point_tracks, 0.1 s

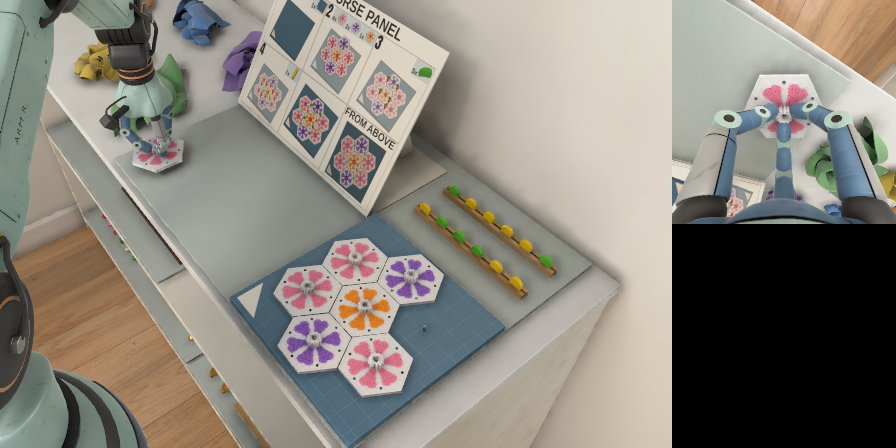R -331 -146 1141, 0 68 73, -58 -59 56, 16, tips 0 -16 146, 14 8 146, -13 7 146. Base. Camera 776, -1 -68 -73
0: (140.7, 89.5, 1.054)
1: (160.1, 149.1, 1.131)
2: (151.9, 139.0, 1.151)
3: (0.000, -0.016, 0.146)
4: (0.014, 0.008, 0.146)
5: (-0.013, 0.007, 0.146)
base: (0.000, 0.000, 0.000)

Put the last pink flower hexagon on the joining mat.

0: (142.3, 77.7, 1.024)
1: (160.2, 137.7, 1.106)
2: (155.4, 131.6, 1.117)
3: (0.000, -0.009, 0.143)
4: (0.006, 0.003, 0.142)
5: (-0.005, 0.003, 0.141)
